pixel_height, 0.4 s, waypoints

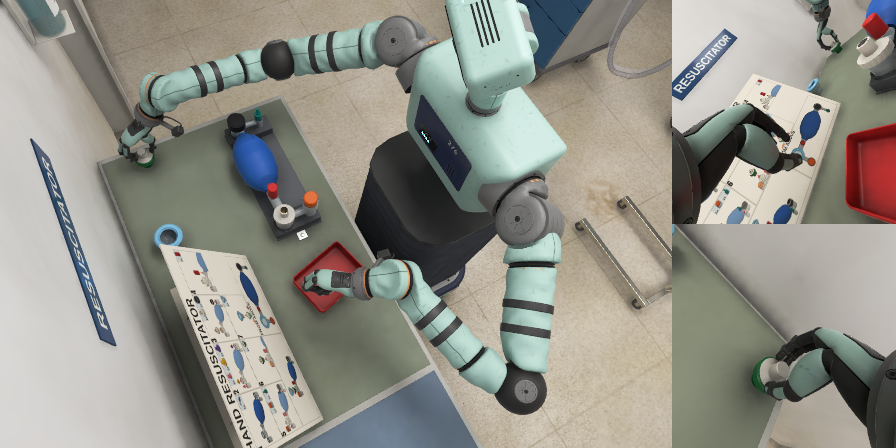R -395 1105 637, 0 100 0, -89 0 -46, 33, tips 12 16 104, 20 62 105, 5 62 105. L 38 1019 272, -40 91 -9, 91 39 -14, 13, tips 13 -22 105, 13 -57 105, 6 -37 62. Base. Camera 1156, 8 92 38, 100 -8 0

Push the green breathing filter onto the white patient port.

R141152051500502500490t500506500i500495500m500493500 L313289137502499501501t501500500i500500500m500500499 B500500500
